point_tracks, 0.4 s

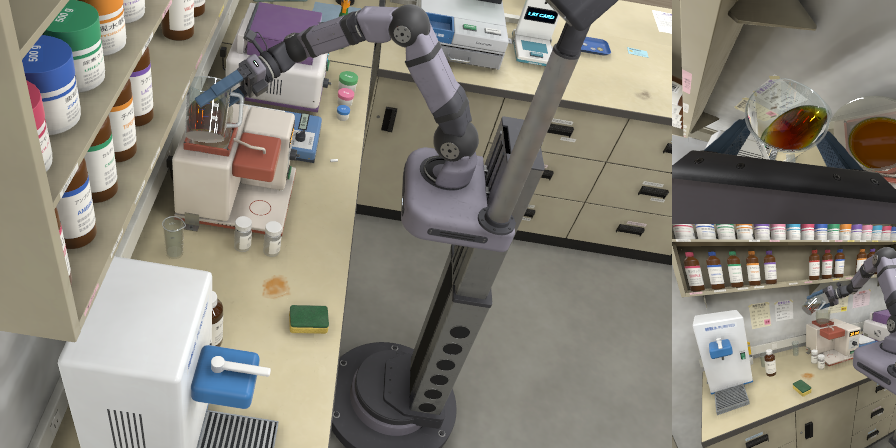R -314 -274 1644, -79 58 -20, -12 16 98, 100. Camera 2204, 13 -70 -70
0: (244.0, 80.1, 1.667)
1: (200.8, 98.7, 1.585)
2: (204.1, 115.2, 1.703)

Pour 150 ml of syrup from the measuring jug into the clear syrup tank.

0: (246.7, 80.6, 1.677)
1: (204.3, 96.2, 1.593)
2: (206.5, 116.1, 1.698)
